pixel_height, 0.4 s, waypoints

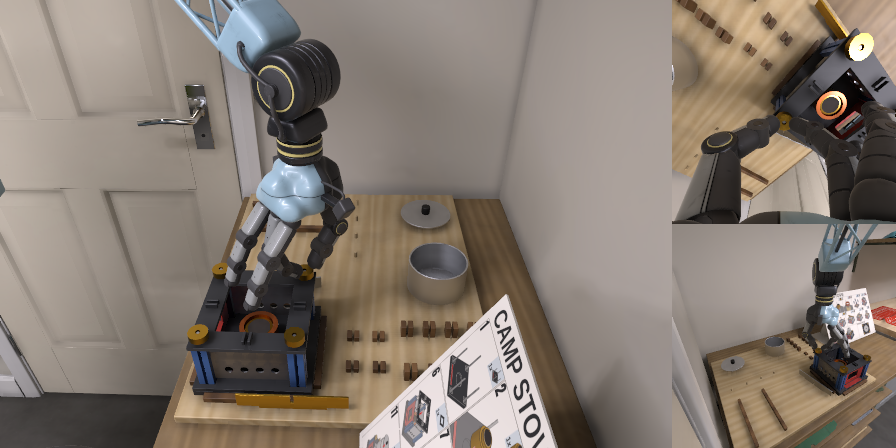R -57 490 590, -2 100 -3, -81 -3 -59, 11, tips 0 -18 174, 30 107 170, 0 17 177, -30 106 170. Base. Camera 634, -1 58 81, 100 2 0

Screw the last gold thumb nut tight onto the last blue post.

R304261142501510501523t500487502i500517488m500512501r500518488 B500500500
